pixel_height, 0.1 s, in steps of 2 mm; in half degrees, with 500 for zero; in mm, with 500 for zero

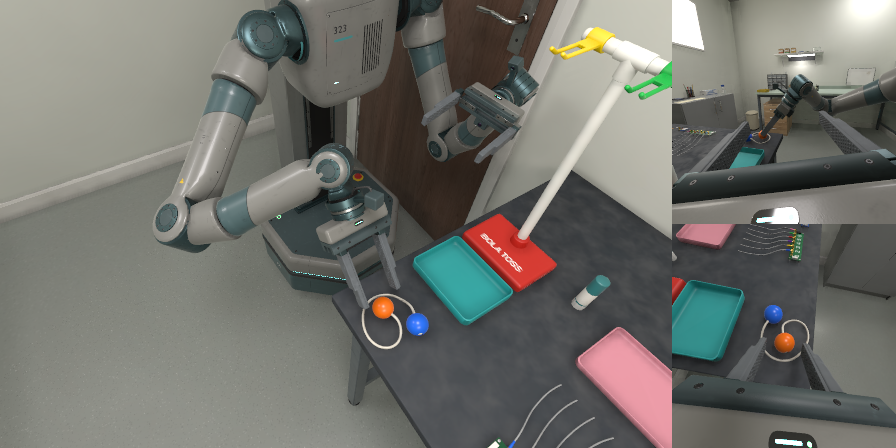R 82 653 361, 34 79 -52, -83 0 -56, 65. L 244 498 636, -72 1 -69, -69 -13 71, 128. Camera 1444, 0 78 63, 100 0 0

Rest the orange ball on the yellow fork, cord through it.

R381303385500499499500 L453136473
